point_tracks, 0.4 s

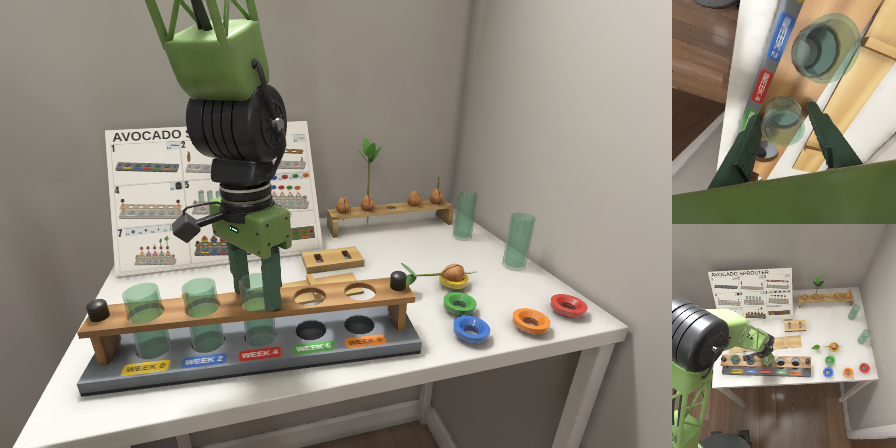R -112 103 549, 1 92 40, -75 -26 61, 58. Base. Camera 402, -1 -92 -40
0: (248.1, 217.4, 0.501)
1: (274.5, 306.1, 0.525)
2: (239.6, 285.8, 0.573)
base: (0.000, 0.000, 0.000)

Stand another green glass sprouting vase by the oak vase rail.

0: (246.4, 202.2, 0.492)
1: (273.3, 293.1, 0.516)
2: (238.1, 273.6, 0.564)
